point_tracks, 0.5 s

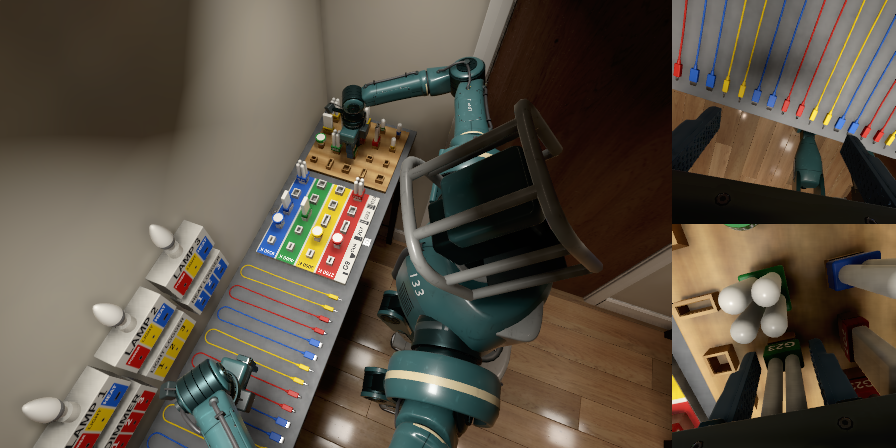R 56 -244 1269, 4 48 88, 37 -82 43, 45. L -183 337 750, 4 48 87, 27 -85 46, 110. Base. Camera 1045, -4 -48 -87
0: (352.2, 121.2, 1.164)
1: (348.7, 155.0, 1.255)
2: (355.8, 140.2, 1.284)
10: (220.9, 392.6, 0.645)
11: (251.7, 364.8, 0.780)
12: (225.9, 436.6, 0.720)
base: (0.000, 0.000, 0.000)

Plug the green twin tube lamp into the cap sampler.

0: (352.1, 121.1, 1.164)
1: (351.2, 150.0, 1.264)
2: (353.6, 145.0, 1.273)
10: (220.9, 392.7, 0.645)
11: (251.7, 364.9, 0.780)
12: (225.9, 436.6, 0.720)
